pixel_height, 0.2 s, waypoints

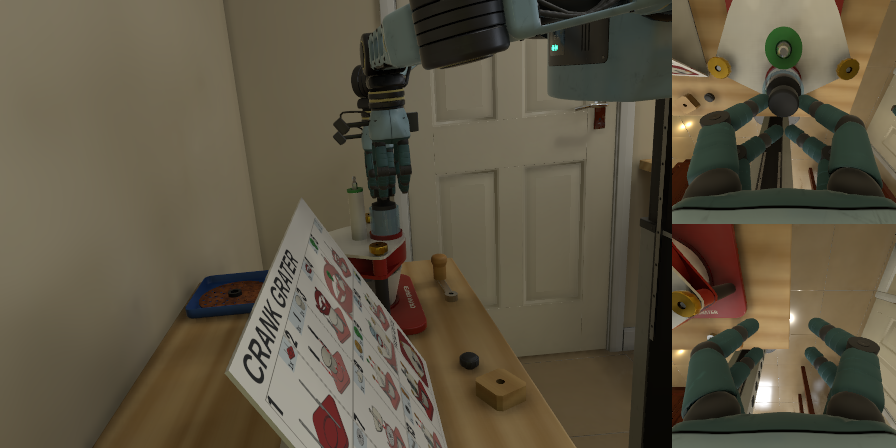R 73 234 1084, 0 100 0, -1 0 100, 51, tips 19 -34 131, 19 33 131, -19 33 131, -19 -33 131. L 79 191 875, 0 100 0, -1 0 100, 27, tips 18 21 131, 19 -22 131, -19 -8 127, -19 9 127. Base. Camera 414, -3 27 96, 99 10 0

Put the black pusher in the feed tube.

R380186180500500500501t500500500i500500500m500500500r500500500 L392186222500500500499t500501500i500499500m500499500r500501500 B500500500
